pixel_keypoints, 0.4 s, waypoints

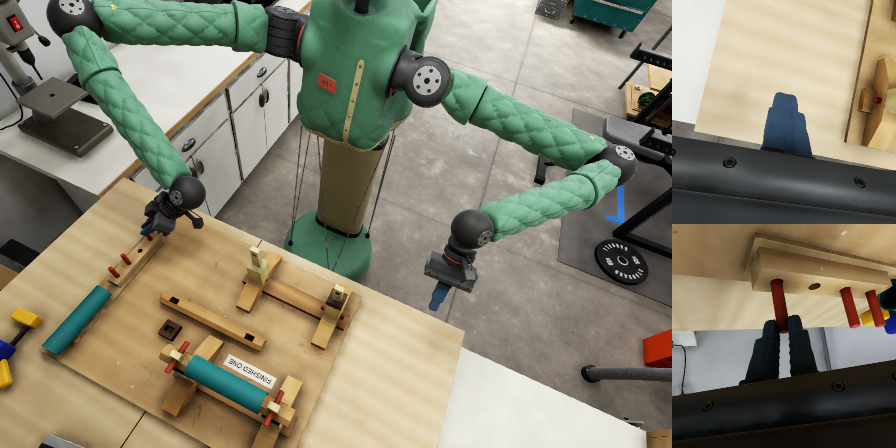R -539 15 1047, -76 45 47, 16 83 -54, 11. L 238 195 890, -30 88 37, -92 -37 14, 0. Base. Camera 1018, 10 -55 -83

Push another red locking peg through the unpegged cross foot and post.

R325462443317495466316504470 L558534464536596470543601470 B500500500
